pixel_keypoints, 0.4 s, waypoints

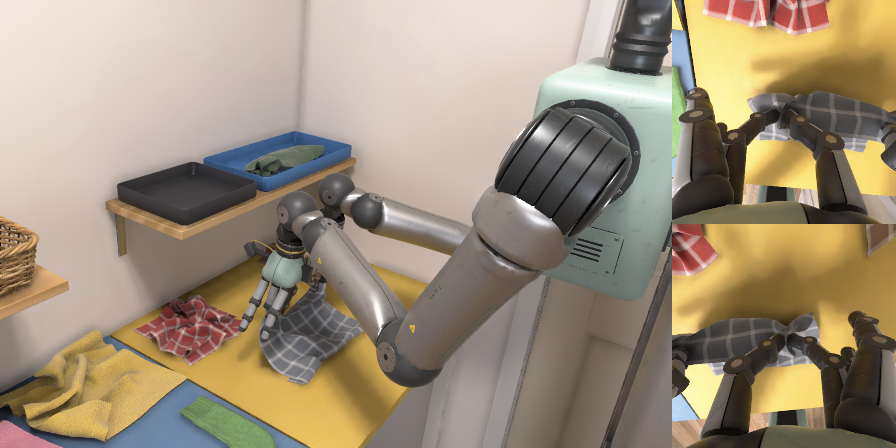R -42 134 1274, -19 86 48, 60 -28 75, 0, tips 0 -7 146, 23 78 145, 0 11 147, -23 78 145. L -118 179 1161, -20 86 46, 47 -33 82, 0, tips 0 6 146, 23 -88 141, 0 -12 148, -23 -78 145. Base. Camera 1549, 8 -91 -41

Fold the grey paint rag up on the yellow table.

R491506497t500513494i500500500m500482492r500499500 L452541497444612495440617499t500488494i500500500m500518492r500501500 B500500500
